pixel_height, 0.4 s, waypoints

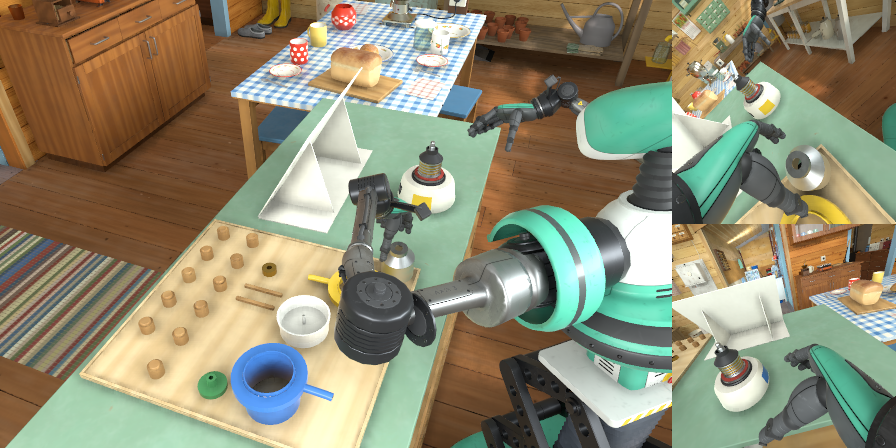R 413 718 1255, -57 65 -50, -68 -4 73, 96, tips 15 -12 123, 21 106 124, 4 106 125, -13 107 122, -28 104 102. L 126 757 878, 0 100 -1, -50 -1 -86, 96, tips 15 9 124, 24 -102 125, 6 -102 125, -10 -40 66, -22 -39 60. Base. Camera 858, 0 63 78, 100 0 0

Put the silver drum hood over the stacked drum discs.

R489138140t500500500 L397252076511500497499t500500499i499500500m500500499r500500500l501500500 B500500500
